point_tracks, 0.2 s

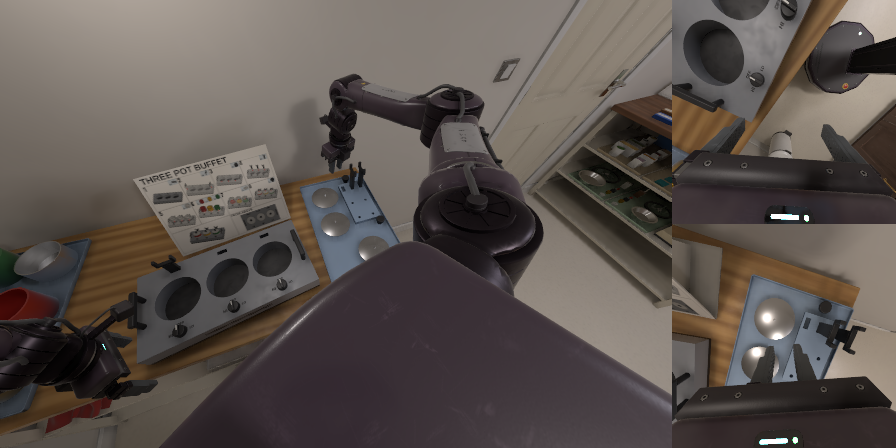R -2 -209 830, -10 46 88, 75 -55 37, 26. L -415 288 464, 0 57 82, 76 53 -37, 110. Base. Head -49 55. Camera 761, 0 -57 -82
0: (338.1, 141.2, 0.724)
1: (329.7, 169.4, 0.821)
2: (339.0, 163.7, 0.838)
10: (79.7, 358.1, 0.365)
11: (148.8, 387.1, 0.440)
12: (121.3, 339.4, 0.487)
base: (0.000, 0.000, 0.000)
head: (-0.861, 0.962)

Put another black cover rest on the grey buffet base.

0: (352.1, 135.4, 0.745)
1: (342.1, 162.3, 0.846)
2: (352.2, 158.0, 0.859)
10: (79.4, 358.3, 0.365)
11: (148.6, 387.2, 0.440)
12: (121.1, 339.5, 0.487)
